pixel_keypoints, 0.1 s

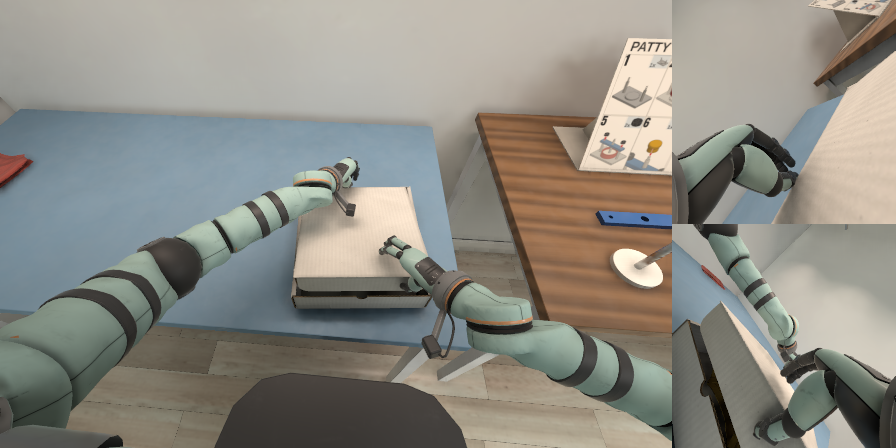R 109 82 547, -24 20 95, -47 -88 6, 61, tips 13 3 104, 18 76 105, 3 76 106. L 41 -113 763, 21 22 95, -41 90 -12, 6, tips 13 -31 104, 18 -50 105, 3 -50 105. Base. Head 5 50. Camera 619, -1 -59 -81

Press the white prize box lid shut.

R591557504565587504548540502t499505500i500499500m500500500 L506408503511446502518426503t502512502i500499500m500500500 E501500
